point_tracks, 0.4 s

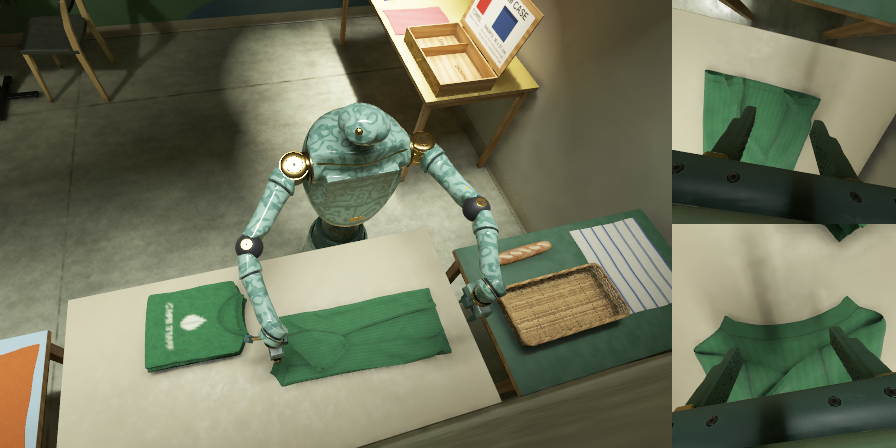R -219 449 1388, -10 51 85, -26 -84 47, 95. L 461 304 1356, -7 52 85, 24 84 -49, 60. Base. Camera 2293, 8 -51 -86
0: (273.2, 338.7, 1.286)
1: (277.5, 363.1, 1.361)
2: (271.7, 331.6, 1.415)
10: (479.0, 297.0, 1.254)
11: (470.3, 319.9, 1.336)
12: (461.1, 298.5, 1.375)
base: (0.000, 0.000, 0.000)

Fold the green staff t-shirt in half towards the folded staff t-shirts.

0: (282.0, 331.2, 1.272)
1: (289.2, 356.7, 1.345)
2: (276.5, 327.6, 1.398)
10: (476.2, 296.5, 1.258)
11: (468.1, 321.5, 1.334)
12: (461.8, 300.1, 1.379)
